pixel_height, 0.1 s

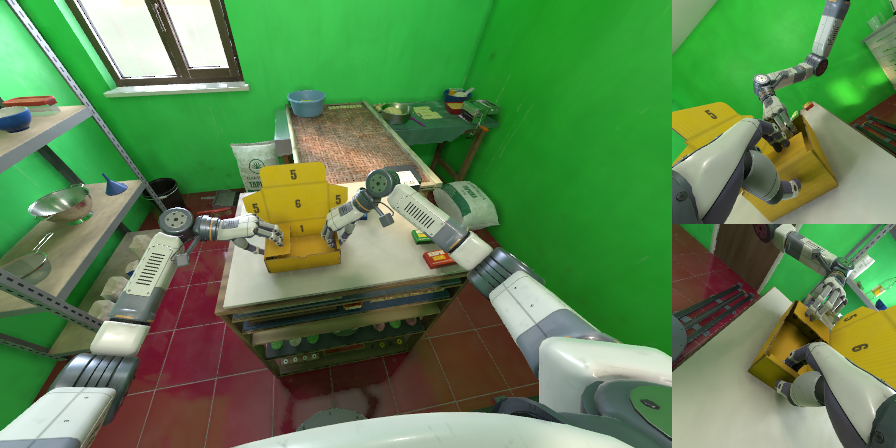R 11 519 434, -3 100 3, -99 -2 -17, 4, tips 18 49 123, 23 68 125, 7 68 125, -10 42 52, -22 42 51. L -185 493 396, 57 82 10, -81 57 -13, 49, tips 15 -15 124, 24 -79 126, 7 -79 125, -10 -40 66, -22 -39 60. Base. Head -9 46. Camera 573, 0 71 70, 100 0 0

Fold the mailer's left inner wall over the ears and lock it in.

R339245034497499495496t500515493i499492498m499491497r499502503l501499501 L271246070498500511499t500500500i499499500m500500500r500500500l500500499 B500500500 E501500
